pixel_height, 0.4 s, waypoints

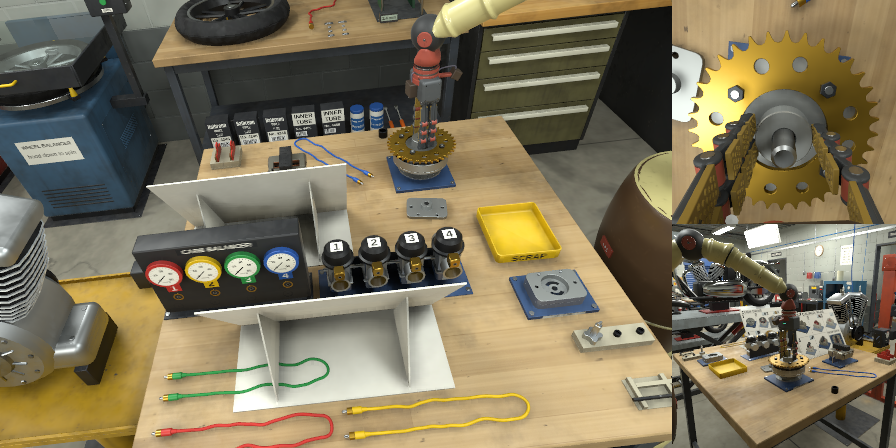R 184 681 1045, 0 100 1, -24 -1 97, 52. Base. Camera 810, -5 69 72, 100 8 0

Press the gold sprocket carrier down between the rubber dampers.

R420133131500500500491 B500500500
